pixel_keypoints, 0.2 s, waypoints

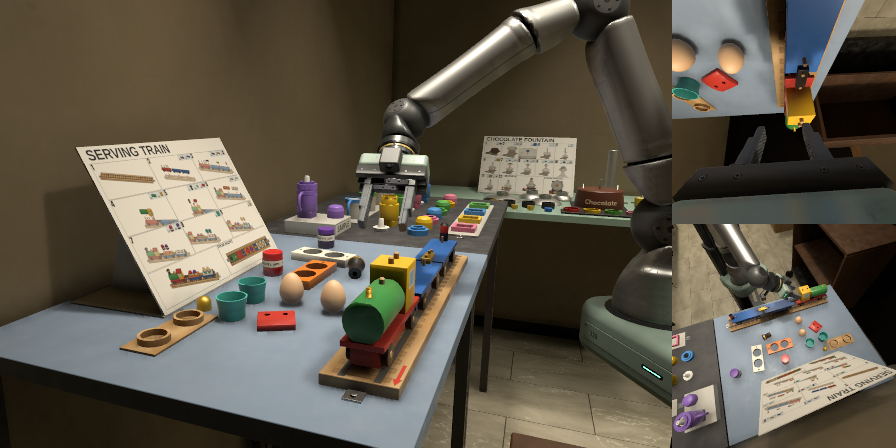R 71 -5 795, -23 79 -56, 95 7 -29, 52. Camera 318, 1 -98 -20

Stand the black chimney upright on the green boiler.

R550412564518491568560495570
